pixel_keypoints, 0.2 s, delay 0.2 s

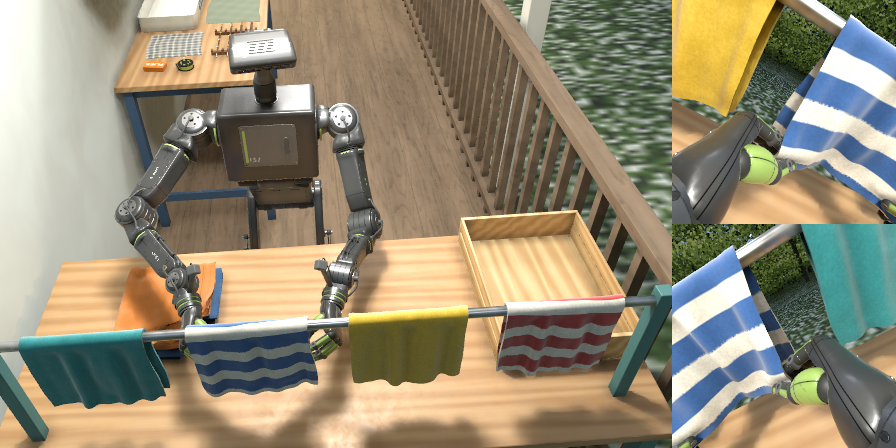R -266 302 1399, 81 57 -11, -46 52 -72, 0, tips 16 40 126, 21 54 126, 5 50 127, -13 47 122, -27 49 109. L -80 299 1414, -74 66 -14, -55 -46 69, 0, tips 16 -39 125, 21 -52 126, 5 -50 127, -13 -47 122, -28 -49 109. Base. Camera 2119, -3 -75 -66

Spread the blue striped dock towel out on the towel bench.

R343639501388677506381690504t504543476i497476489m500486492r500500500l499500500 L504629501463674504467683505t504459477i498523488m500515492r500500500l500500500 B500500500
